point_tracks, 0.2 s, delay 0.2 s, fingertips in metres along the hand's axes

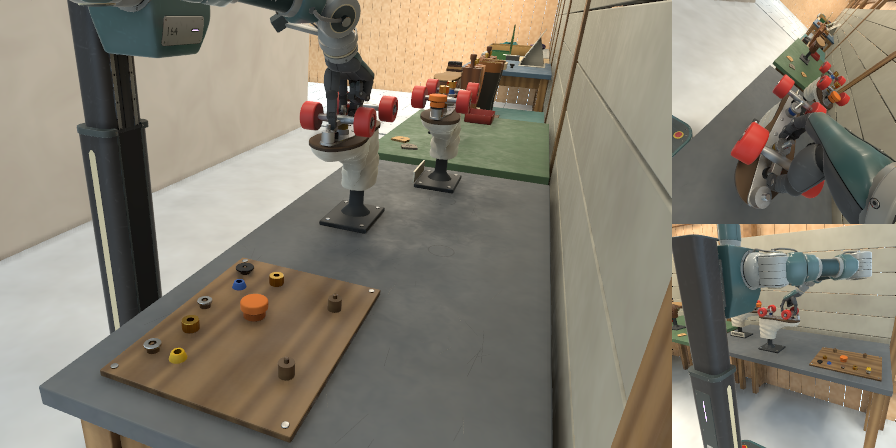R 8 -201 961, -5 91 41, 36 -37 86, 55, tips 15 11 125, 24 82 126, 6 81 125, -10 43 56, -22 42 51. Base. Camera 1199, 5 -92 -40
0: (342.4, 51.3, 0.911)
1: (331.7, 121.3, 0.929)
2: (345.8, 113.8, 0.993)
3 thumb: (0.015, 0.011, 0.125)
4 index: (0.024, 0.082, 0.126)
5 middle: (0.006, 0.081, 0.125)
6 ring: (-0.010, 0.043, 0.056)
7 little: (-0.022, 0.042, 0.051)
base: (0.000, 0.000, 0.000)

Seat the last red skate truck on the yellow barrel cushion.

0: (342.7, 51.5, 0.911)
1: (331.2, 121.9, 0.925)
2: (346.5, 113.7, 0.996)
3 thumb: (0.015, 0.008, 0.125)
4 index: (0.024, 0.085, 0.126)
5 middle: (0.006, 0.085, 0.126)
7 little: (-0.021, 0.042, 0.051)
